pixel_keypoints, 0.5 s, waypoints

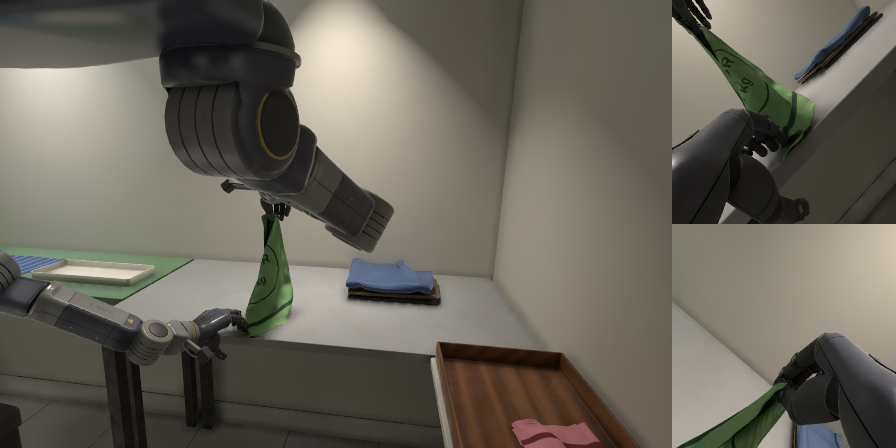R -182 -15 1057, -5 76 64, -6 -64 76, 0, tips 15 51 119, 19 58 126, 3 55 124, -12 51 122, -27 52 109. L -260 293 942, 22 67 71, -44 72 -54, 65, tips 15 -7 125, 21 -87 125, 4 -87 125, -13 -88 122, -27 -90 109. Base. Camera 1259, 2 -98 -21

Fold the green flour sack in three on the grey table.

R433438500t504521488i501478490m501492496r500500500l500500500 L375640502385700499407651504t500500500i500500500m500500500r500500500l500500500 B500500500
